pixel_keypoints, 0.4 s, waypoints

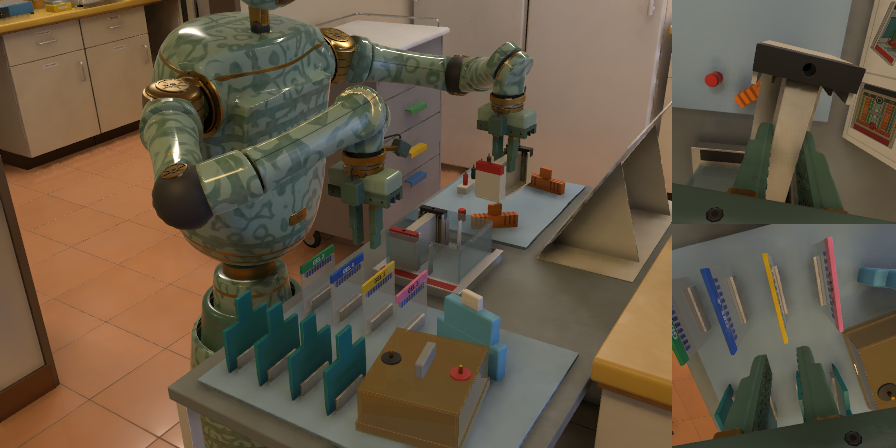R 50 23 1186, 5 90 43, 82 21 -53, 22. L 352 -125 1520, 6 89 44, 74 26 -62, 20. Base. Camera 725, -5 -90 -43

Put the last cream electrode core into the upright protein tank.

R527417500519515500540524500 L635339407638430416629427408 B500500500
